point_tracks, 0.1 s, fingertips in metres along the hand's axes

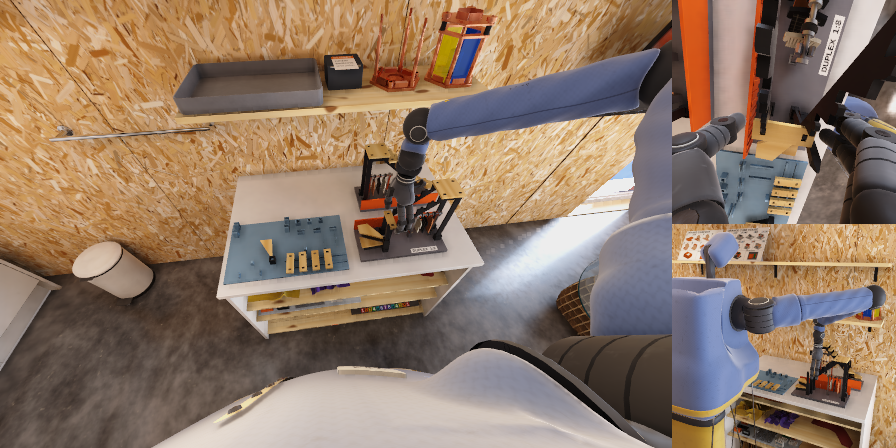R 222 -27 896, 0 64 77, 26 74 -62, 99, tips 0 -62 176, 15 59 178, -15 61 178. Head -9 52. Camera 842, 0 -62 -79
0: (400.2, 192.4, 0.804)
1: (387.2, 204.9, 0.933)
2: (400.4, 227.7, 0.860)
3 thumb: (0.000, -0.062, 0.176)
4 index: (0.015, 0.059, 0.178)
5 middle: (-0.015, 0.061, 0.178)
head: (-0.149, 0.900)

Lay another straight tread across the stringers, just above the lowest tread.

0: (400.5, 190.3, 0.797)
1: (387.4, 203.4, 0.926)
2: (400.5, 225.9, 0.853)
3 thumb: (0.000, -0.060, 0.176)
5 middle: (-0.015, 0.059, 0.178)
head: (-0.148, 0.900)
